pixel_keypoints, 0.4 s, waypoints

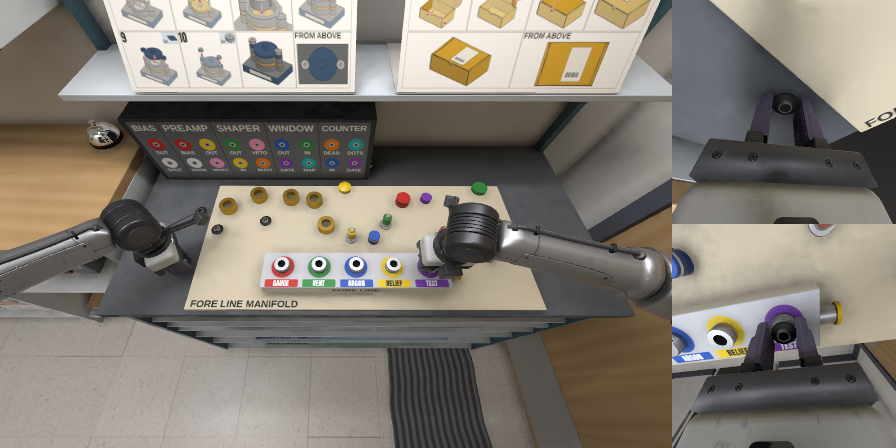R 209 83 568, 0 40 92, 100 0 0, 29. L -374 92 633, 0 52 85, 50 74 -45, 29. Base. Head 0 59. Camera 605, 0 -52 -85

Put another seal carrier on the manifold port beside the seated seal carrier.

R618529501581556501610556501 L310512459342555476340546456 B500500500 E500500
